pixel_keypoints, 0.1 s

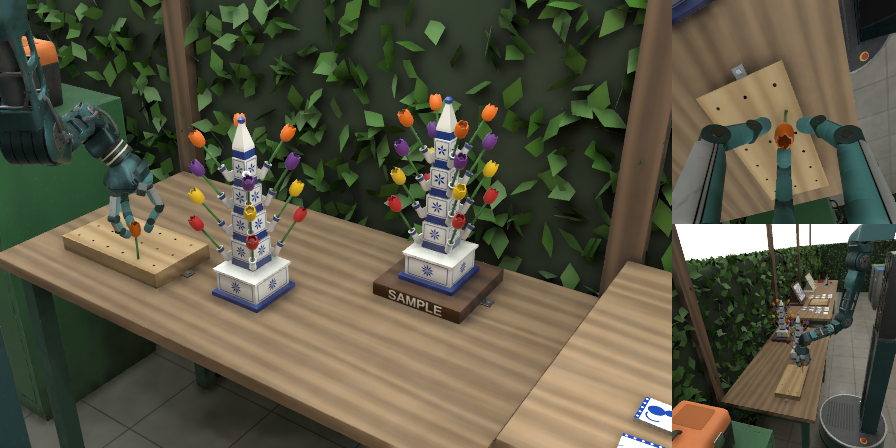R -427 5 1606, 1 89 45, -100 3 -3, 35, tips 0 -26 152, 22 13 153, -22 13 152. Base. Camera 836, -1 -89 -45

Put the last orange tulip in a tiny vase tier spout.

R292425500312502500288503500t500502500i498498500m502499500 B500500500
